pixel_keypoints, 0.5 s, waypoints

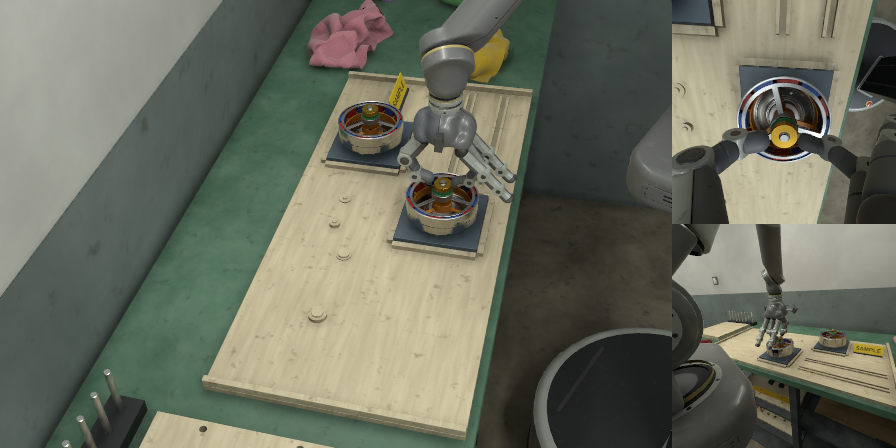R 202 -78 1651, 6 74 67, 96 14 -23, 32, tips 0 -29 158, 30 122 159, 0 27 160, -30 125 157. Camera 1174, -6 -74 -67

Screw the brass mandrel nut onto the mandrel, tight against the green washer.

R607361500593435500617439500t500504499i500501499m500494499r500499501
